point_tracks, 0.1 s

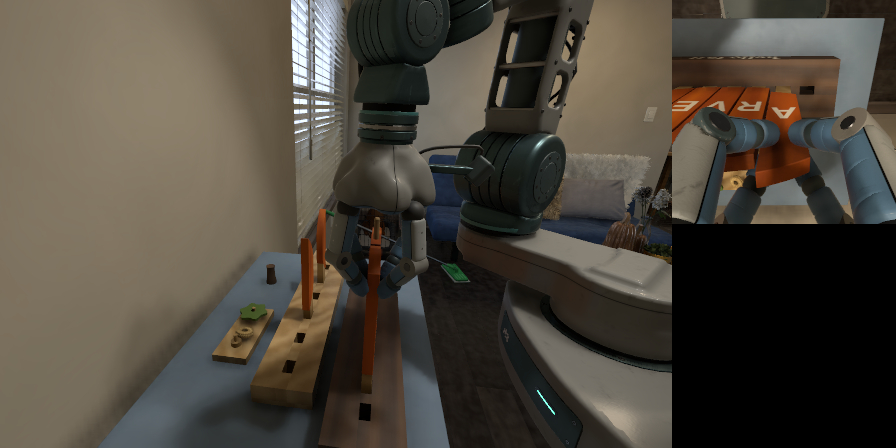R 45 64 386, -4 94 34, -80 17 -57, 18, tips 0 -18 156, 18 0 156, 0 19 156, -19 0 156. Base. Camera 405, 1 -94 -34
0: (381.7, 177.4, 0.345)
1: (384.2, 272.8, 0.397)
2: (360.8, 281.4, 0.375)
3: (0.000, -0.018, 0.156)
4: (0.018, 0.000, 0.156)
5: (0.000, 0.019, 0.156)
6: (-0.019, 0.000, 0.156)
base: (0.000, 0.000, 0.000)

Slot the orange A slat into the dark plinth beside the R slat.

0: (381.4, 182.0, 0.347)
1: (379.6, 278.1, 0.394)
2: (365.4, 283.4, 0.381)
3: (0.000, 0.002, 0.145)
4: (-0.015, -0.001, 0.133)
5: (0.000, -0.014, 0.133)
6: (0.014, -0.001, 0.132)
